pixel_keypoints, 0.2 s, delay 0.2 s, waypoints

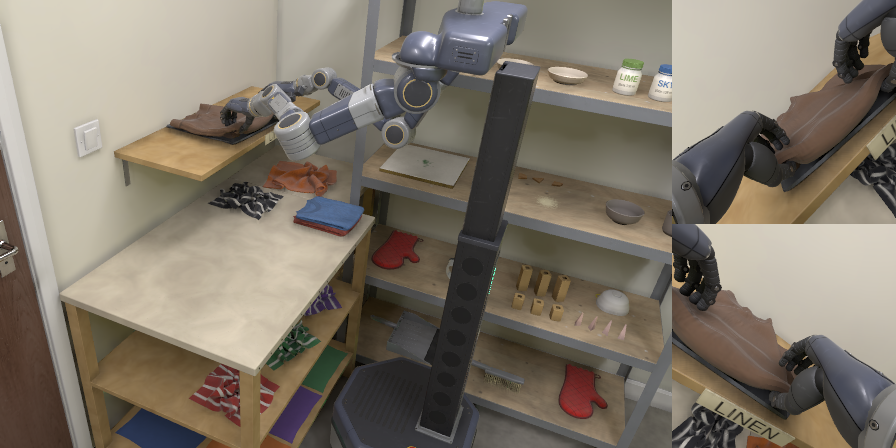R -230 -389 1939, -46 67 57, -81 -58 3, 41, tips 15 19 125, 21 75 126, 4 75 125, -12 75 122, -28 77 109. L -312 -311 1799, -38 61 69, 64 71 -29, 26, tips 15 -28 124, 21 -70 125, 4 -68 125, -13 -65 122, -28 -67 109. Base. Camera 1837, 7 -86 -50

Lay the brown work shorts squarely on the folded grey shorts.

R452271489441320490430305489t500500500i500500500m500501500r500500500l500500500 L417295483409345484399327484t500510501i500496501m500494501r500490500l500490499 B500500500
